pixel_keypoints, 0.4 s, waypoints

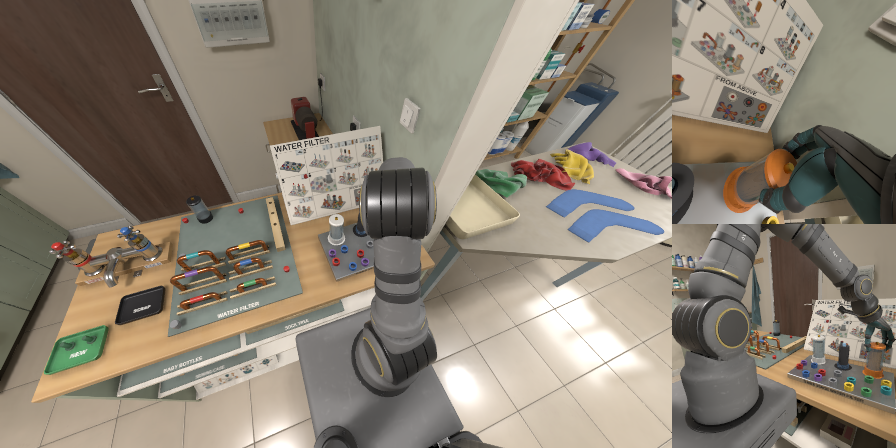R 187 -64 794, -1 64 77, 40 -70 59, 43, tips 13 13 104, 18 68 105, 4 68 105. Base. Head -19 51. Camera 1544, 0 -63 -78

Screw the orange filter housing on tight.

R559431499545474516557468484t501520496i500485498m500491498 B500500500
